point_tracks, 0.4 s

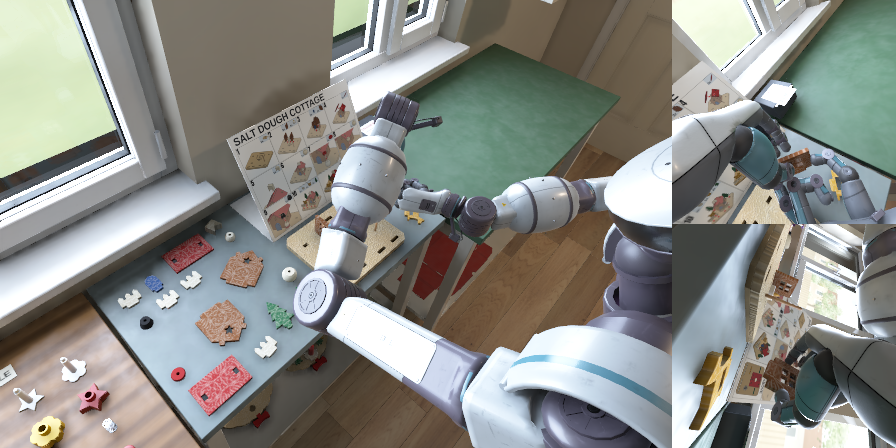R 167 -124 1224, -40 -60 69, -89 9 -44, 35, tips 24 28 136, 22 110 155, 9 56 78. L 150 -158 1195, 8 74 66, 21 64 -74, 21, tips 22 -37 153, 30 -78 154, 6 -78 154. Base. Camera 926, 6 -66 -75
0: (416.2, 203.5, 1.141)
1: (401.6, 179.0, 1.236)
2: (385.6, 180.0, 1.212)
3: (0.024, 0.028, 0.136)
4: (0.022, 0.110, 0.155)
5: (0.009, 0.056, 0.078)
10: (389.1, 127.6, 1.116)
11: (391.2, 170.1, 1.180)
12: (386.8, 162.2, 1.210)
13: (0.022, -0.037, 0.153)
14: (0.030, -0.078, 0.154)
15: (0.006, -0.078, 0.154)
base: (0.000, 0.000, 0.000)

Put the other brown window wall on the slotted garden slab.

0: (416.2, 203.5, 1.141)
1: (399.4, 179.2, 1.232)
2: (387.9, 179.8, 1.215)
3: (0.023, 0.030, 0.134)
4: (0.023, 0.101, 0.155)
10: (389.0, 130.6, 1.122)
11: (391.1, 172.7, 1.187)
12: (386.8, 164.8, 1.217)
13: (0.021, -0.037, 0.153)
